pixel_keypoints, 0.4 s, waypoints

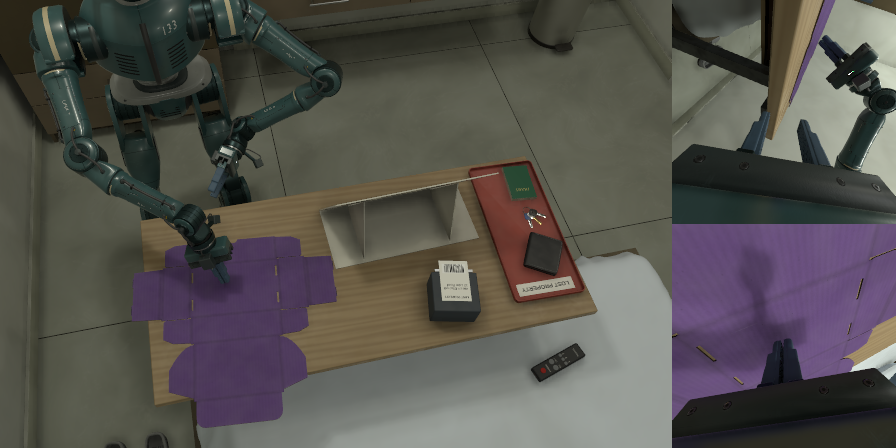R -295 141 1586, 28 73 63, 96 -23 -16, 2. L -352 -96 1733, -36 89 -27, 6 -27 -96, 40. Base. Camera 2283, 4 -50 -86

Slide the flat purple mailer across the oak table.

R370537511387584510392582511 L395396501376444500379454500 B500500500
